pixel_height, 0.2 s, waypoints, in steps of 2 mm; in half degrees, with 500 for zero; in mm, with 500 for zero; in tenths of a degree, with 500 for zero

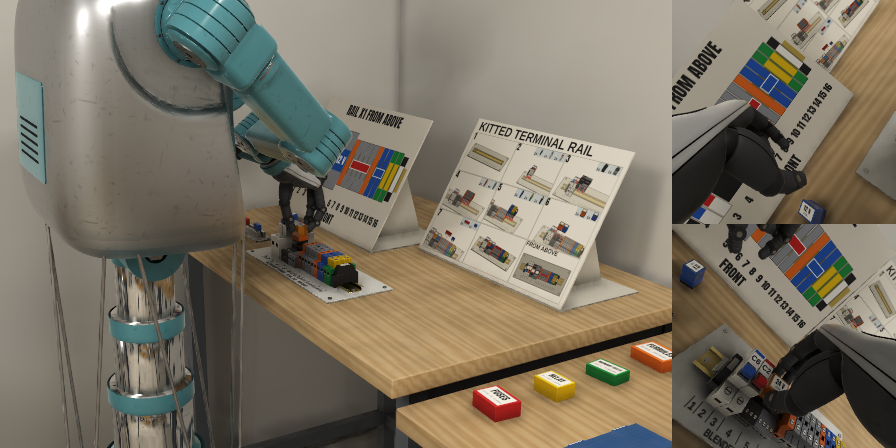R -70 504 1773, 0 100 -4, 86 2 52, 18, tips 15 26 125, 21 59 126, 4 59 126. L -61 455 1950, 0 100 0, -98 -1 -21, 22, tips 15 -21 125, 16 -72 125, 6 -44 74. Base. Camera 1402, 0 27 96, 100 0 0

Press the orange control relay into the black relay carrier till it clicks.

R300224449500500500510t500494500i500509500m500508500 L308179474500500500501t500501500i500500500m500500500 B500500500
